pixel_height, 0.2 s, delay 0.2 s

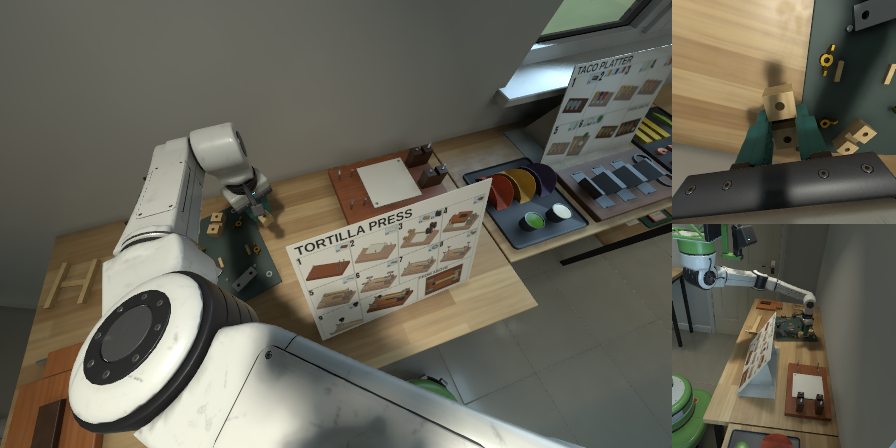R -203 519 302, 0 100 0, -73 0 -69, 29. Base. Head -17 63. Camera 619, 0 89 45, 100 0 0

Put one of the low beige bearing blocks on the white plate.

R290191109500478500490 B500500500 E500500
